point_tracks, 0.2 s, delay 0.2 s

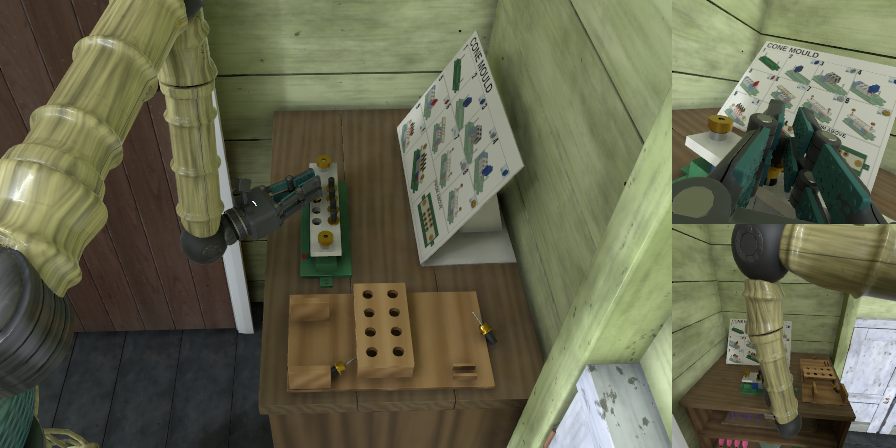R -51 -76 1297, 84 -47 27, 53 63 -56, 12. Base. Camera 1852, 0 -67 -74
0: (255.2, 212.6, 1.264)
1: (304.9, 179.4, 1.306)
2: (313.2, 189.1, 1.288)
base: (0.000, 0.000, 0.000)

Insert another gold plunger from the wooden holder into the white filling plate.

0: (256.2, 215.8, 1.271)
1: (306.1, 183.2, 1.312)
2: (313.3, 191.7, 1.296)
